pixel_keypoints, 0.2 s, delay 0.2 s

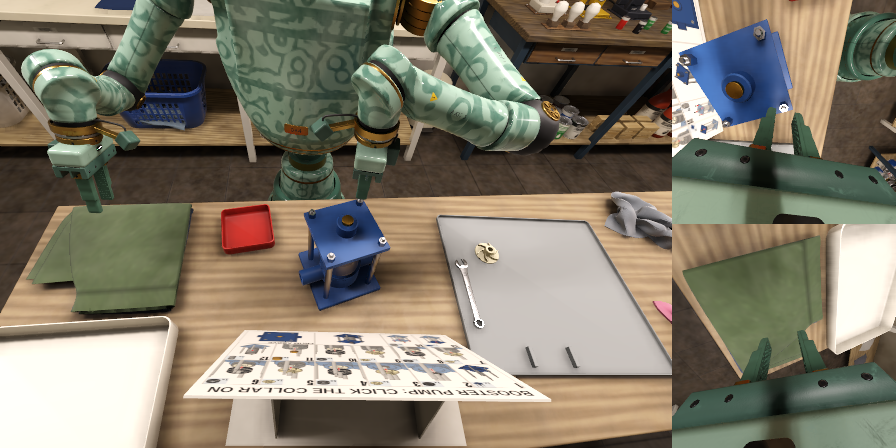R -451 -46 595, -15 82 56, 14 57 -81, 38. L 51 -71 593, -7 58 81, 14 -80 58, 24. Base. Camera 660, 8 -59 -81

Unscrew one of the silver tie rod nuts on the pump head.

R246372500 L532389548524446539522471541
